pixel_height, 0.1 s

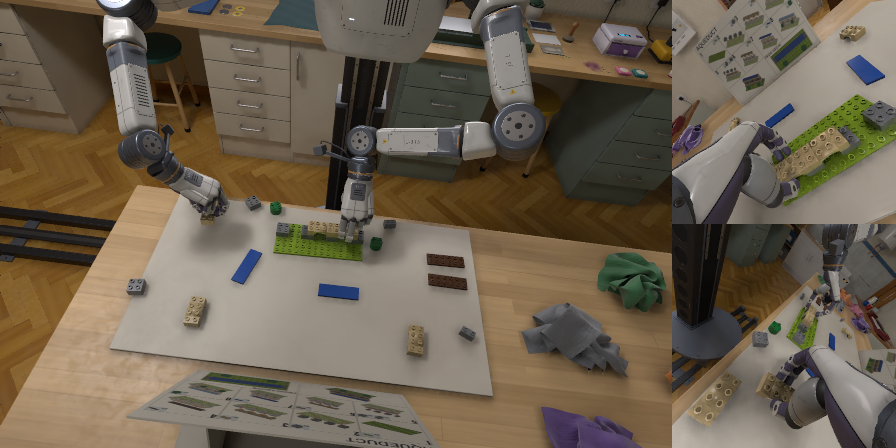R -250 784 658, -1 100 0, 100 1 -1, 26, tips 15 26 124, 24 67 125, 6 67 125, -10 42 56, -22 42 51. L 95 791 627, -1 100 0, 7 0 100, 35, tips 16 -20 124, 24 -70 125, 7 -70 124, -10 -43 56, -21 -38 54. Base. Camera 851, 7 78 63, 100 -9 0

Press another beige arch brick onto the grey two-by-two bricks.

R220209068499528500486t503528489i498484495m499486495r500500500l501499501 L350222083500500500506t499503500i500497500m500496501r500501504l500500503 B500500500
